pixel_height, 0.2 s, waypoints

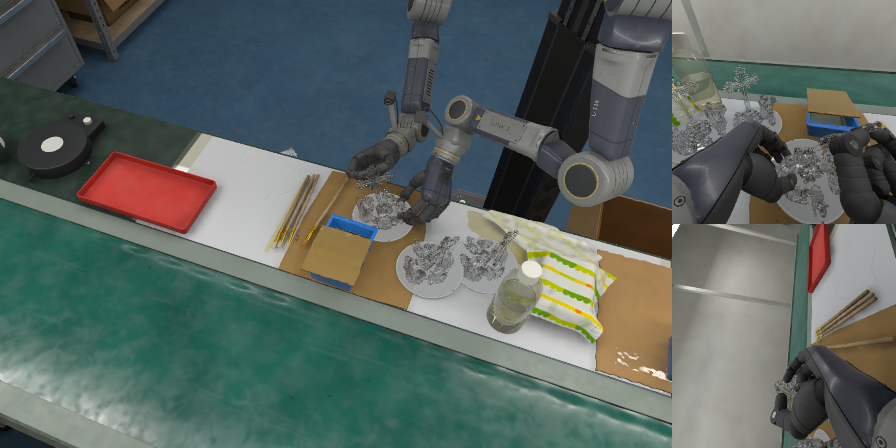R 65 805 719, 2 -40 -92, -94 30 -16, 8, tips 18 29 107, 18 61 108, 6 44 67, -10 42 59, -22 40 53. L 137 898 700, -60 80 -5, -9 0 100, 22, tips 15 -28 124, 21 -65 125, 4 -66 125, -13 -59 122, -28 -62 109. Camera 934, -1 81 59, 100 1 0

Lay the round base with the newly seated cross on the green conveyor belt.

R371174128501500501496t500502498i501495498m500500499r499500500l500500500 L402208035500500500485t499489497i499507498m500503499r500501499l500499500
